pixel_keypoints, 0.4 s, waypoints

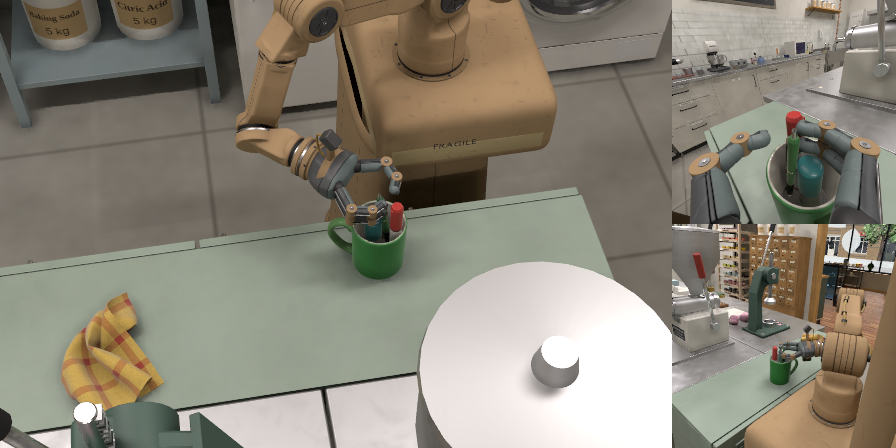R 79 -31 1460, 86 45 -25, -52 72 -46, 23, tips 0 -20 108, 10 17 109, -10 19 109. Camera 1295, -1 -59 -81

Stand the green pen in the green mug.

R483403494564441495547477494t500500500i500501500m500500500
